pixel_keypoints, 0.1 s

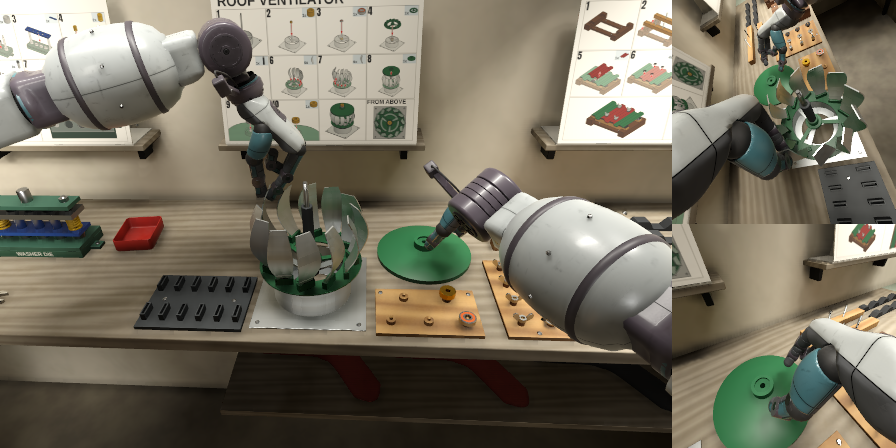R 220 20 879, -33 49 81, 75 -38 54, 38, tips 21 18 153, 21 98 154, 8 54 93. L -127 -64 808, -28 85 44, -93 -14 -34, 0, tips 22 -49 152, 25 -66 155, 9 -56 79. Base. Camera 574, -3 -84 -55

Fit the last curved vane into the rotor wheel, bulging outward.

R643467500597523498617504502t501501500i500499500m500501499 L447361488427450495437452495t501492497i501510497m500501501 B500500500
